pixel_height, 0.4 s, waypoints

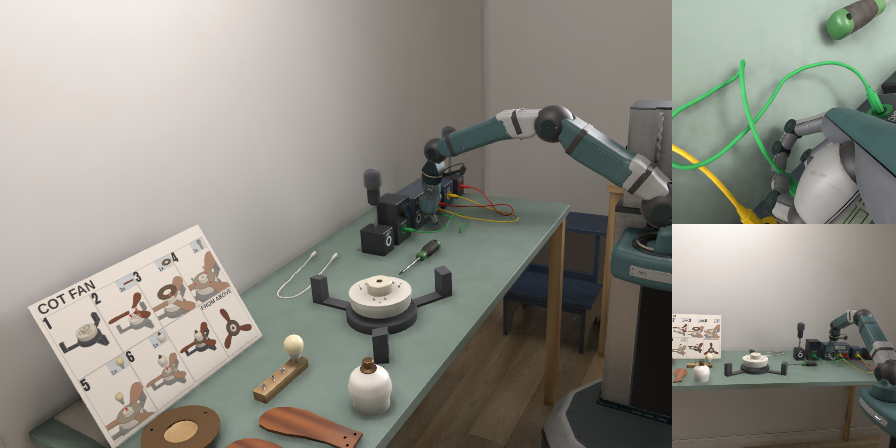R 244 715 1811, 12 76 64, -44 62 -65, 0, tips 19 37 105, 26 52 108, 6 46 61. Base. Camera 746, -4 37 93, 100 10 0

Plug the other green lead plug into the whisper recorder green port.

R432214035500500500505t499493501i493511499m500498510 B500500500
